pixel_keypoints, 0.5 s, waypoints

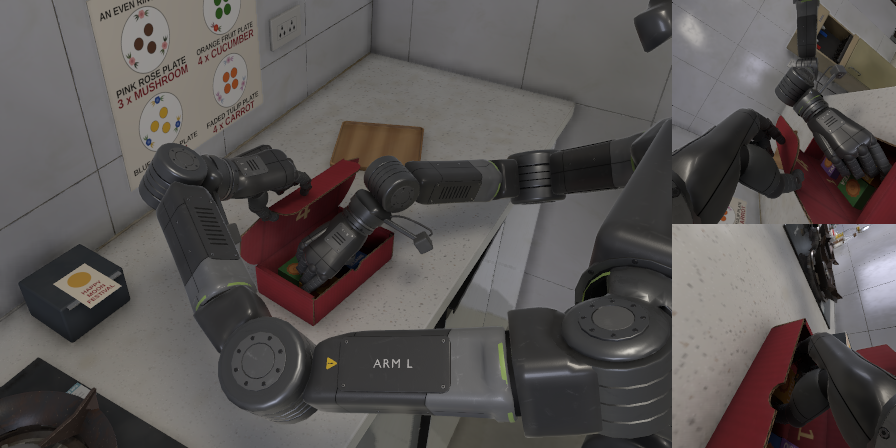R -34 103 1103, -34 55 76, -63 47 -62, 36, tips 11 11 124, 13 81 125, 6 44 69, -10 41 61, -21 40 55. L -76 -34 1006, 20 37 91, -83 56 -4, 27, tips 20 -19 124, 14 -78 125, 6 -44 70, -10 -40 62, -21 -39 56. Base. Camera 777, 0 -79 -62

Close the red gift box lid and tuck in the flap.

R503542511492582511469611509t504500500i502502500m500500503r500499503l500499503 L443402509431486489455472502t495499500i502503500m501500497r500500497l500499499 B500500500
